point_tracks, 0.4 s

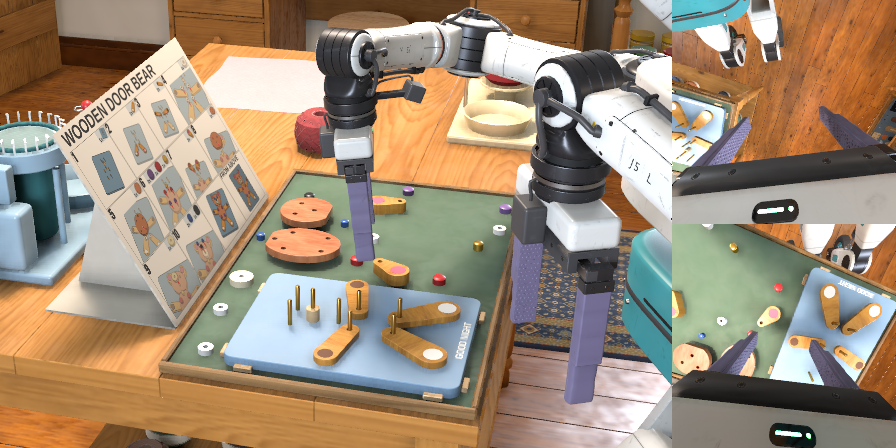R 40 13 1524, 11 89 44, -3 45 -89, 97. L 203 117 1054, -1 89 45, 21 44 -87, 128. Camera 1601, 1 -89 -45
0: (355.3, 151.9, 1.471)
1: (364.5, 213.4, 1.576)
2: (364.0, 252.2, 1.472)
10: (561.6, 234.3, 1.000)
11: (580.6, 391.3, 0.990)
12: (520.9, 306.6, 1.118)

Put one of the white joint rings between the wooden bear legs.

0: (367.0, 125.5, 1.558)
1: (371.8, 191.6, 1.645)
2: (368.3, 214.3, 1.577)
10: (561.6, 234.6, 1.000)
11: (580.7, 391.5, 0.990)
12: (520.9, 306.9, 1.119)
